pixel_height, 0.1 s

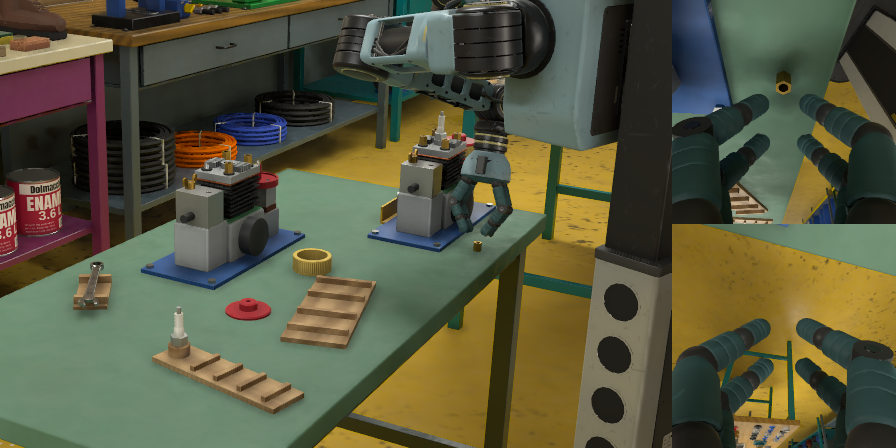R 234 429 2150, 7 96 29, -97 0 23, 19, tips 19 -18 131, 19 17 131, -19 17 131, -19 -17 131. L 271 598 1783, -12 95 -27, 91 0 -40, 22, tips 19 19 131, 19 -19 131, -19 -20 131, -19 19 131. Base. Camera 648, 1 32 95, 100 -3 0

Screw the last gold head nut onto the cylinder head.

R442089219500500500499t500500500i500499500m500500500r500500500 L477227047501500500500i500500500m500500500r500500500 B500500500
